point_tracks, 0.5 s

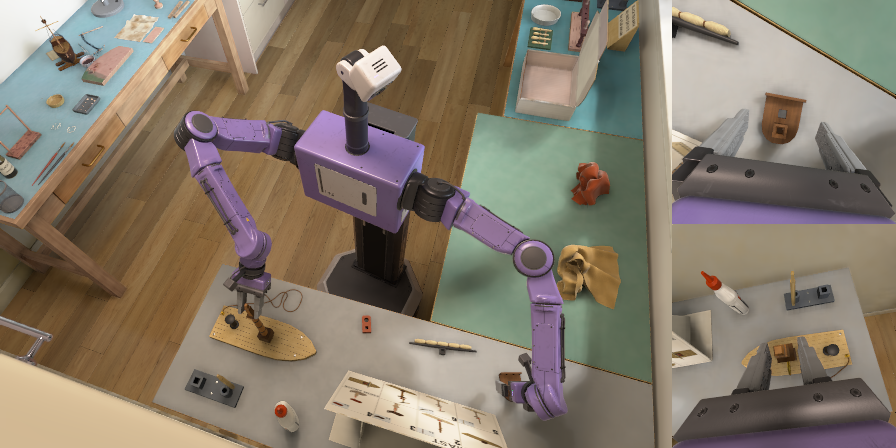R -239 240 1209, -12 90 42, -95 -23 21, 38. L 517 462 1240, 7 20 98, 100 -3 -6, 94. Base. Camera 1380, -7 -53 -85
0: (250.8, 272.7, 1.158)
1: (258.4, 312.3, 1.202)
2: (239.5, 306.6, 1.215)
10: (532.1, 392.5, 1.122)
11: (537.0, 385.0, 1.236)
12: (496.0, 385.2, 1.243)
base: (0.000, 0.000, 0.000)

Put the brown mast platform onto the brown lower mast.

0: (245.5, 254.6, 1.140)
1: (254.2, 295.4, 1.184)
2: (234.7, 290.3, 1.196)
10: (526.3, 389.4, 1.157)
11: (529.5, 382.4, 1.271)
12: (493.5, 382.6, 1.277)
